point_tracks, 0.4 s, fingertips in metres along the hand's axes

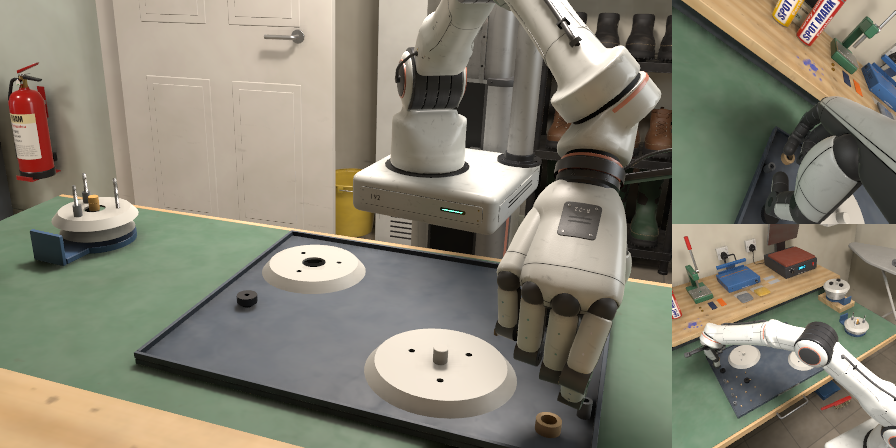R 233 158 687, 0 93 36, -43 33 -84, 15, tips 24 40 154, 24 93 156, 9 61 105, -14 57 93, -30 55 84. Base. Camera 1263, 0 -93 -36
0: (590.8, 273.6, 0.643)
1: (577.2, 375.9, 0.701)
2: (571.8, 394.8, 0.672)
3 thumb: (0.024, 0.040, 0.154)
4 index: (0.024, 0.093, 0.156)
5 middle: (0.009, 0.061, 0.105)
6 ring: (-0.014, 0.057, 0.093)
7 little: (-0.030, 0.055, 0.084)
base: (0.000, 0.000, 0.000)

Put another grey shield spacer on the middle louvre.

0: (592.9, 282.7, 0.645)
1: (578.6, 385.6, 0.701)
2: (574.4, 401.2, 0.677)
3 thumb: (0.024, 0.045, 0.154)
4 index: (0.024, 0.088, 0.156)
5 middle: (0.009, 0.062, 0.104)
